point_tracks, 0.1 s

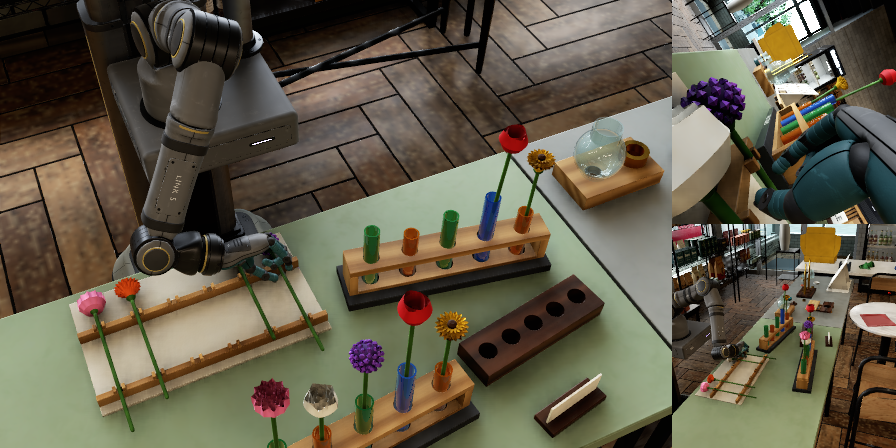R -91 77 1348, 55 58 60, 79 -60 -15, 8, tips 13 25 104, 13 54 105, 6 37 62. Base. Camera 1102, 0 -66 -75
0: (233.2, 227.6, 1.276)
1: (272.3, 275.2, 1.350)
2: (285.8, 265.0, 1.346)
3: (0.013, 0.025, 0.104)
4: (0.013, 0.054, 0.105)
5: (0.006, 0.037, 0.062)
base: (0.000, 0.000, 0.000)

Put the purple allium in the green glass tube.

0: (235.2, 229.4, 1.279)
1: (274.1, 276.9, 1.353)
2: (287.6, 266.8, 1.349)
3: (0.013, 0.025, 0.105)
4: (0.013, 0.054, 0.106)
5: (0.005, 0.037, 0.062)
